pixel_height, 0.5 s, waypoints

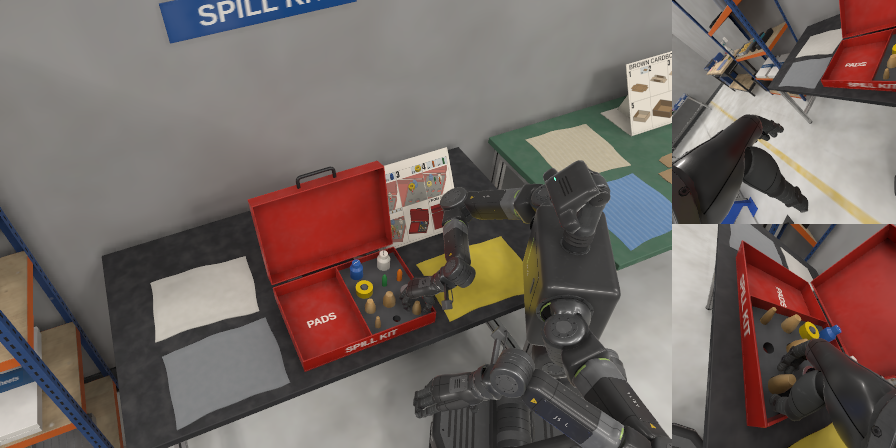R 180 1430 1023, -2 100 4, -97 -3 25, 36, tips 15 21 124, 23 72 125, 6 72 126, -10 41 62, -22 39 55. L 184 1148 562, 0 100 0, 98 0 -19, 96, tips 15 12 123, 21 -106 124, 4 -106 125, -13 -107 122, -28 -104 102. Base. Camera 1484, -4 71 70, 100 5 0

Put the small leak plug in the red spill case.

R416305064500500500499t500500500i500500500m500500500r500500505l501500505 L446403337 B500500500
